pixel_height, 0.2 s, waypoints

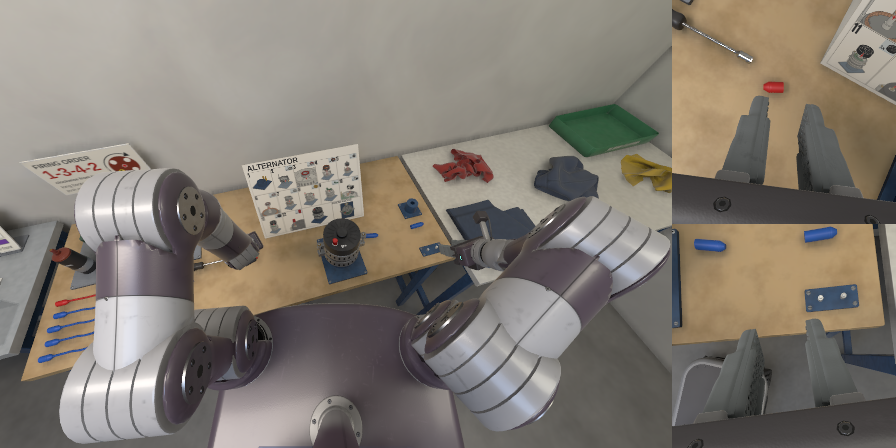R 335 659 331, -19 83 53, 94 0 35, 33. L -273 661 336, -31 83 47, 83 0 56, 25. Base. Head 0 58. Camera 884, 0 85 53, 100 0 0

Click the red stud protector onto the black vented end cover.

R449246225500500500500 L227247222499480500500 B500500500
